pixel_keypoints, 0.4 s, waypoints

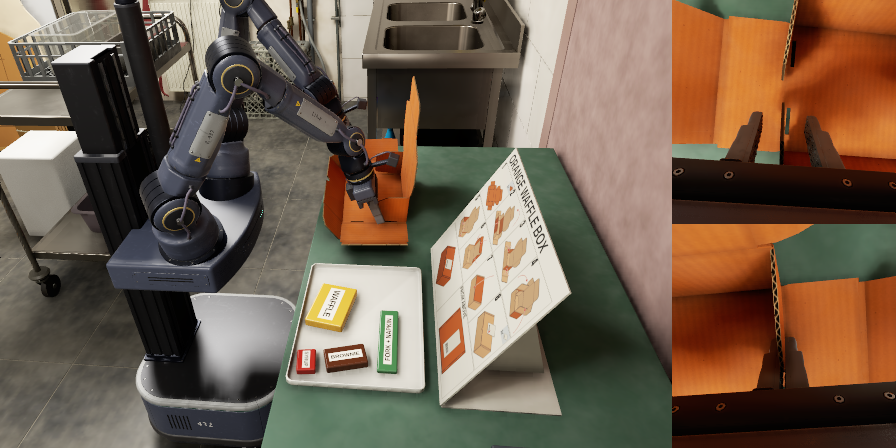R 108 -16 1284, 39 77 51, -5 57 -82, 2. L 59 -179 1469, 46 74 49, -5 57 -82, 43. Base. Camera 744, -4 -82 -57

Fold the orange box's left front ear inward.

R526437506542493504542499508 L511364506528425507529409506 B500501500
